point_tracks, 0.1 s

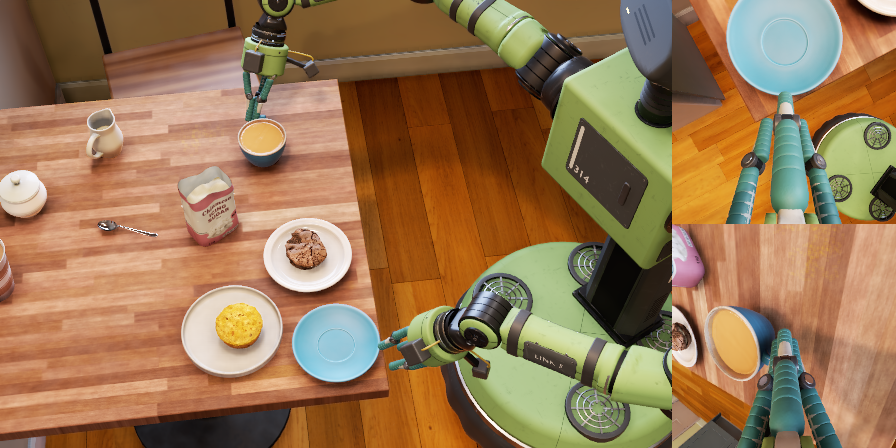R -159 -207 1786, -21 91 36, -65 -41 64, 2. L 94 204 1476, -51 30 81, -5 -94 33, 29. Camera 2070, -1 -58 -81
0: (263.8, 54.8, 1.743)
1: (255.7, 117.3, 1.779)
2: (249.0, 113.6, 1.793)
10: (439.1, 335.5, 1.380)
11: (393.0, 336.1, 1.484)
12: (395.1, 366.2, 1.468)

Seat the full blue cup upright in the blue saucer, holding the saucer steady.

0: (281.2, 50.9, 1.749)
1: (272.8, 113.2, 1.786)
2: (266.5, 109.8, 1.799)
10: (439.2, 335.3, 1.380)
11: (393.0, 336.0, 1.484)
12: (395.2, 366.1, 1.468)
